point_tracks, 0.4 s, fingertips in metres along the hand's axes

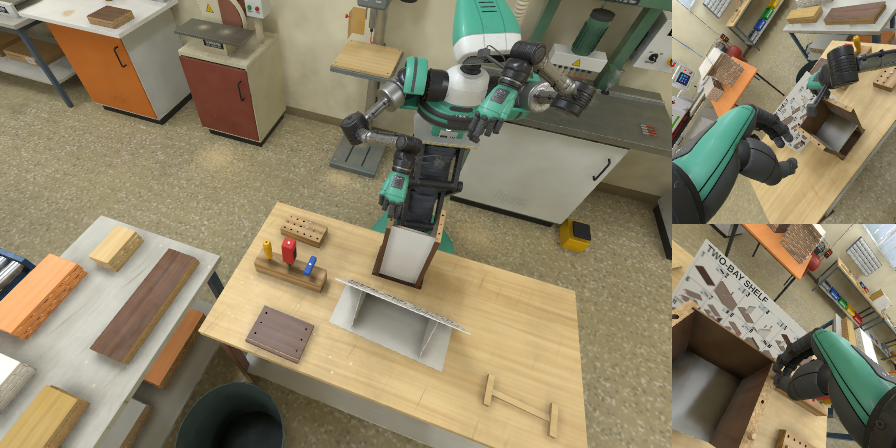R 186 -36 1102, -8 64 77, -32 71 -62, 0, tips 15 40 124, 24 55 125, 6 52 125, -10 41 62, -21 40 56. L 404 -255 966, 3 60 80, 66 -61 43, 22, tips 15 -28 124, 24 -66 126, 7 -65 125, -10 -40 66, -21 -39 59. Base. Camera 1209, 3 -60 -80
0: (400.6, 185.2, 1.010)
1: (393.0, 209.8, 1.108)
2: (391.6, 214.1, 1.096)
3 thumb: (0.015, 0.040, 0.124)
4 index: (0.024, 0.055, 0.125)
5 middle: (0.006, 0.052, 0.125)
6 ring: (-0.010, 0.041, 0.062)
7 little: (-0.021, 0.040, 0.056)
10: (491.6, 95.1, 0.870)
11: (480.9, 129.6, 0.975)
12: (473.7, 136.9, 0.957)
13 thumb: (0.015, -0.028, 0.124)
14 index: (0.024, -0.066, 0.126)
15 middle: (0.007, -0.065, 0.125)
16 ring: (-0.010, -0.040, 0.066)
17 little: (-0.021, -0.039, 0.059)
base: (0.000, 0.000, 0.000)

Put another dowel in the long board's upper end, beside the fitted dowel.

0: (400.0, 186.8, 1.015)
1: (392.5, 211.1, 1.113)
2: (391.2, 215.3, 1.101)
3 thumb: (0.015, 0.041, 0.123)
4 index: (0.023, 0.053, 0.125)
5 middle: (0.006, 0.053, 0.125)
6 ring: (-0.010, 0.040, 0.062)
10: (491.6, 95.2, 0.870)
11: (480.9, 129.7, 0.975)
12: (473.8, 137.0, 0.956)
17 little: (-0.022, -0.039, 0.059)
